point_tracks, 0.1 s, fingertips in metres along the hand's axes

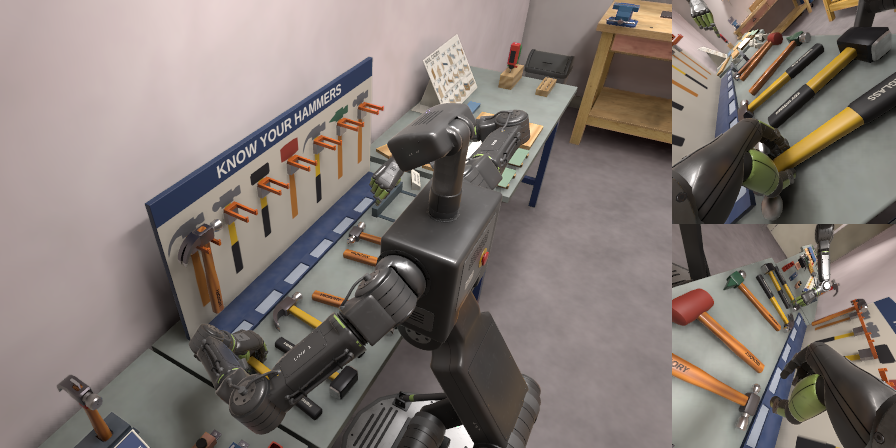R 149 -81 1680, -27 62 73, -53 54 -65, 17, tips 15 25 124, 16 69 125, 6 44 75, -10 40 66, -21 39 60. L -224 383 1403, 3 77 64, -65 50 -57, 18, tips 15 -31 124, 23 -64 125, 5 -64 125, -10 -40 59, -21 -40 54. Base. Camera 1186, -2 -78 -62
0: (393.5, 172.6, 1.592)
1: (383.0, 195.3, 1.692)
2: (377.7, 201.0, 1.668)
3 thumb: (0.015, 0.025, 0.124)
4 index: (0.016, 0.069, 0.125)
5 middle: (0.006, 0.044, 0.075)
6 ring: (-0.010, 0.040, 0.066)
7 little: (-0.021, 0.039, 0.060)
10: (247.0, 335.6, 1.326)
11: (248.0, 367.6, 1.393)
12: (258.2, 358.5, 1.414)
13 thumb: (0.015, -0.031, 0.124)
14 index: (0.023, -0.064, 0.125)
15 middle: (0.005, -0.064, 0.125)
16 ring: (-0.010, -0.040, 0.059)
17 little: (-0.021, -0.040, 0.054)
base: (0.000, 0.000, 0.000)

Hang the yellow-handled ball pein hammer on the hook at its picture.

0: (393.6, 172.6, 1.592)
1: (383.1, 195.3, 1.692)
2: (377.8, 200.9, 1.668)
4 index: (0.015, 0.069, 0.125)
6 ring: (-0.010, 0.040, 0.065)
10: (245.3, 328.2, 1.309)
11: (248.4, 359.0, 1.380)
12: (254.8, 353.5, 1.393)
13 thumb: (0.018, -0.059, 0.112)
14 index: (0.021, -0.048, 0.119)
15 middle: (0.005, -0.050, 0.119)
16 ring: (-0.010, -0.041, 0.057)
17 little: (-0.021, -0.041, 0.052)
